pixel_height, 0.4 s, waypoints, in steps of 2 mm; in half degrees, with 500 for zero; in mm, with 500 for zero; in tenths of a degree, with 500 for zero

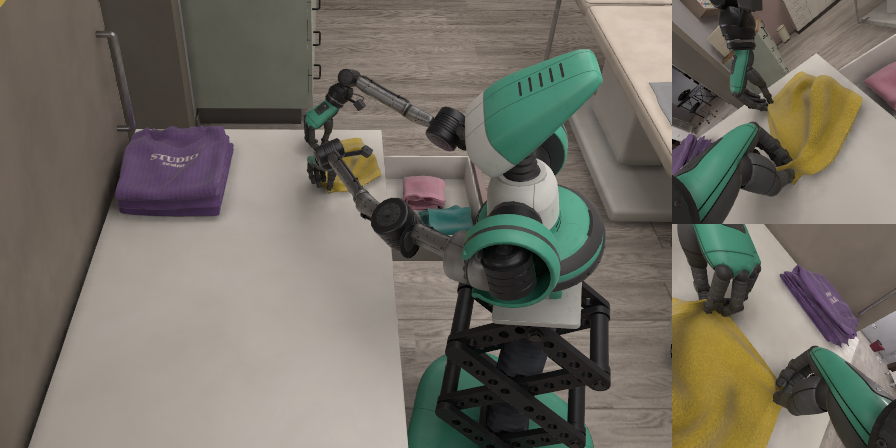R -38 1320 1820, 1 100 1, -90 1 -44, 3, tips 15 38 125, 21 59 126, 4 53 127, -13 48 122, -28 50 109. L -10 1321 1639, 1 100 2, 17 2 -99, 4, tips 15 -37 124, 20 -54 126, 4 -59 125, -13 -49 122, -28 -51 109. Base. Camera 2139, 1 67 74, 100 -1 0

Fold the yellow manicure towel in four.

R319146407499501499497t506543475i499475489m501486492r500499500l500500500 L327184407499499500496t506460477i498526488m501512495r500501500l500500500 B500500500
